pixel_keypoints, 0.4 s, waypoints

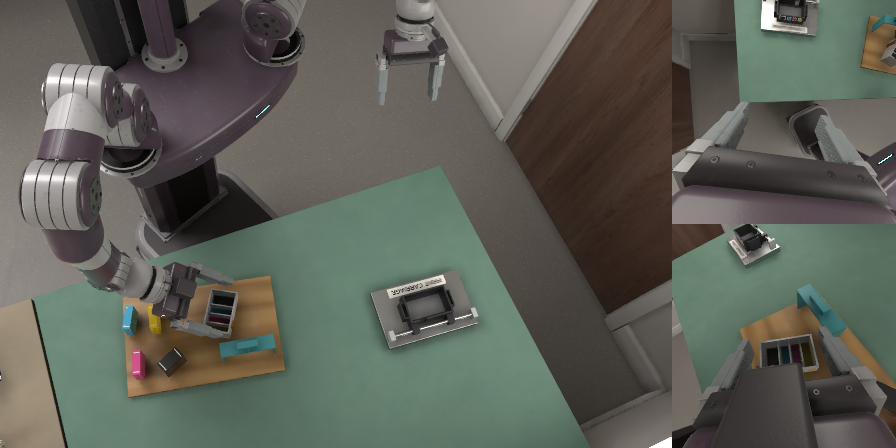R -224 160 1183, 75 36 55, -12 90 -43, 94. L 136 -249 1181, -2 76 65, -98 12 -18, 94. Base. Camera 1234, 10 -41 -91

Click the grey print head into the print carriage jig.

R329599517391586516378669517 L575216500 B500500500
